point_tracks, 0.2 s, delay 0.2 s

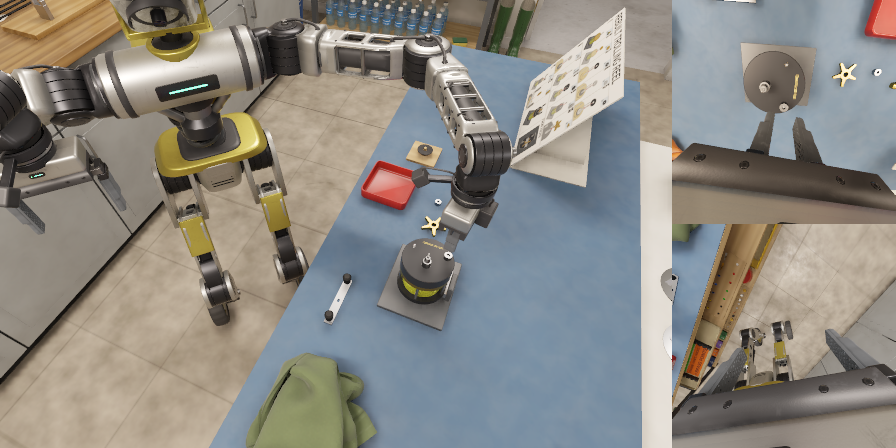R -398 -17 633, 2 61 79, -93 30 -21, 110. L 219 26 753, 2 61 79, 55 -67 50, 27. Base. Camera 793, -2 -61 -79
0: (30.9, 155.0, 0.537)
1: (121.8, 200.0, 0.646)
2: (32.9, 224.8, 0.619)
10: (469.4, 194.0, 0.657)
11: (459.0, 228.6, 0.764)
12: (448.6, 246.1, 0.741)
base: (0.000, 0.000, 0.000)

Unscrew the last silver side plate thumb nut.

10: (465.2, 204.6, 0.680)
11: (455.6, 236.8, 0.787)
12: (445.5, 254.0, 0.763)
